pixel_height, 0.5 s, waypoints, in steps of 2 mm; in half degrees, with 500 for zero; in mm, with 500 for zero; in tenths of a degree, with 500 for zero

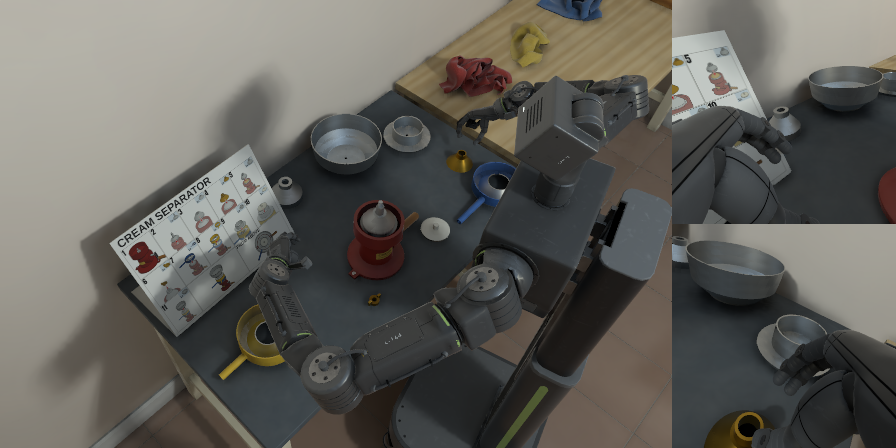R 394 1243 1259, -29 90 -33, -83 -7 55, 38, tips 13 14 105, 20 65 105, 5 65 105, -9 34 55, -18 33 50. L -88 1175 800, 48 79 37, 41 17 -90, 56, tips 12 -5 105, 20 -74 105, 6 -74 106, -9 -34 55, -18 -33 50. Base. Camera 2117, 0 80 60, 100 0 0

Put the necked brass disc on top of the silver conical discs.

R460152411500500501501t500500500m500500500r500500500l500500500 L299252470500500500499t500499500i500500500m500501500r500500499l500500500 B500500500
